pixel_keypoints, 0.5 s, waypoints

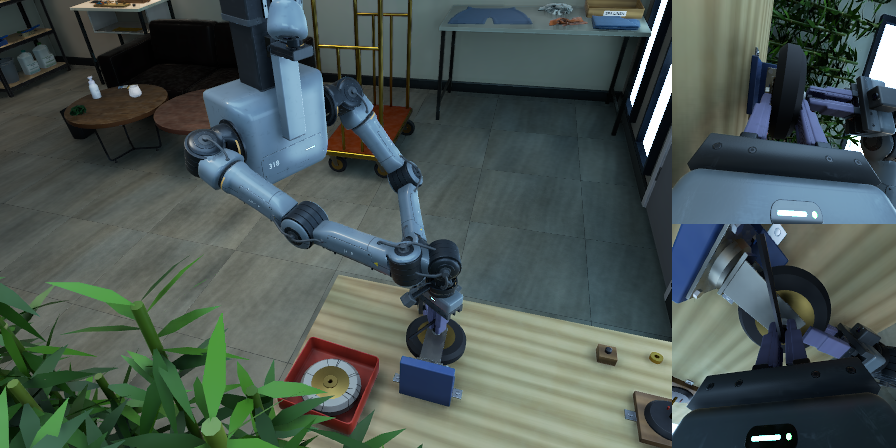R 243 243 1134, 7 80 60, -60 -45 66, 11. L 247 253 1205, 0 60 -80, -7 -80 -60, 36. Base. Camera 1014, -7 -79 -60

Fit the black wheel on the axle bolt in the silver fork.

R607584494609646492597630498 L587589510595623506594654517 B500500500
